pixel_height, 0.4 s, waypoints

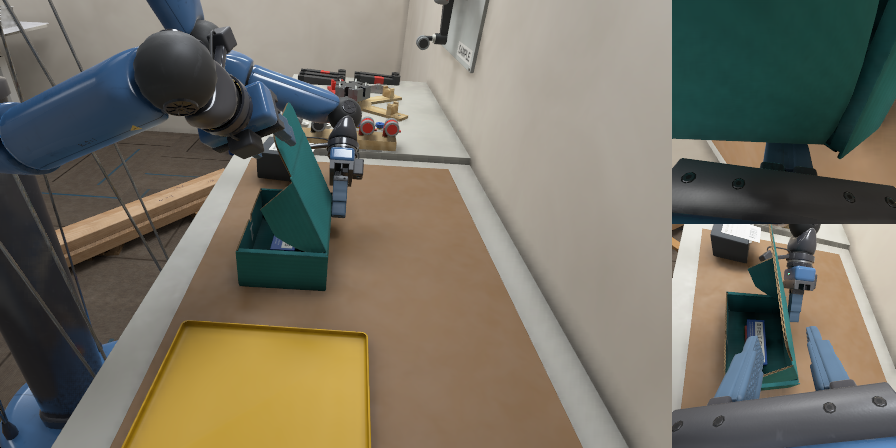R -84 231 591, 29 58 76, 91 -41 -3, 46. L 29 437 748, -3 67 -74, 2 74 67, 0. Base. Camera 512, 3 53 85, 100 -5 0

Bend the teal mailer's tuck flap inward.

R279144267500500501500 L336210075 B500500500
